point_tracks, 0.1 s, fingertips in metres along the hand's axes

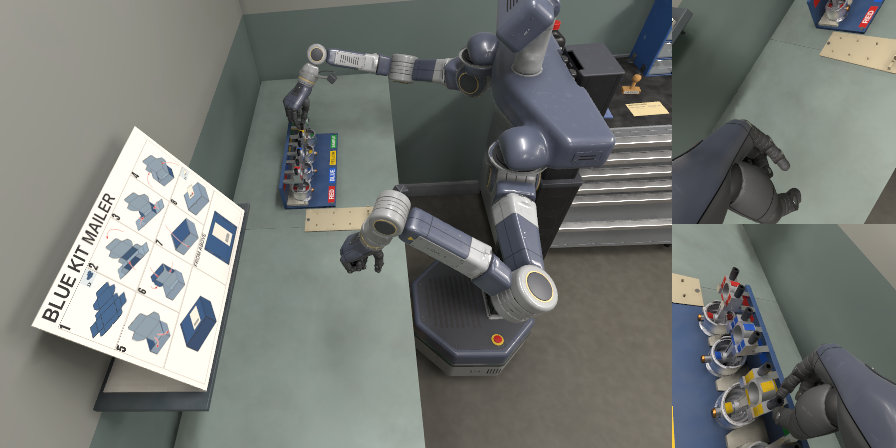R -124 -356 1505, 5 66 75, -72 55 -43, 0, tips 11 36 124, 16 59 126, 6 44 74, -10 41 66, -22 40 59. L 79 100 994, 32 69 65, 84 11 -53, 12, tips 15 -27 124, 15 -65 125, 7 -43 74, -10 -40 66, -22 -39 60. Base. Camera 1074, -9 -63 -77
0: (295.8, 92.5, 1.415)
1: (302.1, 121.3, 1.510)
2: (297.8, 123.9, 1.501)
3 thumb: (0.011, 0.036, 0.124)
4 index: (0.016, 0.059, 0.126)
5 middle: (0.006, 0.044, 0.074)
6 ring: (-0.010, 0.041, 0.066)
7 little: (-0.022, 0.040, 0.059)
10: (353.4, 230.9, 0.916)
11: (374.7, 266.6, 0.986)
12: (362.7, 264.4, 1.003)
13 thumb: (0.015, -0.027, 0.124)
14 index: (0.015, -0.065, 0.125)
15 middle: (0.007, -0.043, 0.074)
16 ring: (-0.010, -0.040, 0.066)
17 little: (-0.022, -0.039, 0.060)
base: (0.000, 0.000, 0.000)

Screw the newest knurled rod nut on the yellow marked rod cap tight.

0: (296.1, 92.6, 1.414)
1: (303.3, 121.0, 1.510)
2: (297.3, 124.6, 1.498)
3 thumb: (0.016, 0.030, 0.125)
4 index: (0.015, 0.064, 0.126)
5 middle: (0.006, 0.044, 0.073)
6 ring: (-0.010, 0.041, 0.065)
7 little: (-0.021, 0.040, 0.059)
10: (353.7, 231.1, 0.916)
11: (374.9, 266.8, 0.985)
12: (363.0, 264.5, 1.002)
14 index: (0.015, -0.066, 0.125)
15 middle: (0.006, -0.043, 0.074)
17 little: (-0.021, -0.039, 0.060)
